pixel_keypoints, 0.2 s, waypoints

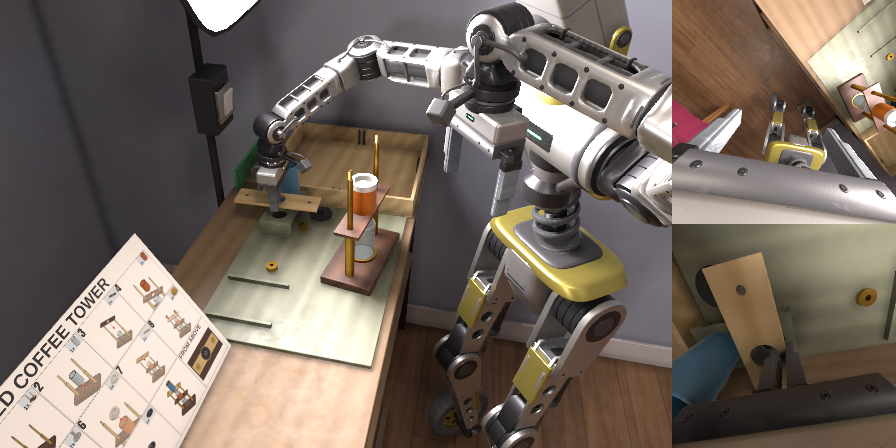R -149 -47 1347, -2 80 60, -19 59 -79, 7. L 193 -56 765, 1 80 60, -37 -56 74, 110. Base. Camera 1664, -1 -80 -60

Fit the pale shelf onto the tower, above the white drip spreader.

R442394481446455480445463484 L650320500 B500500500
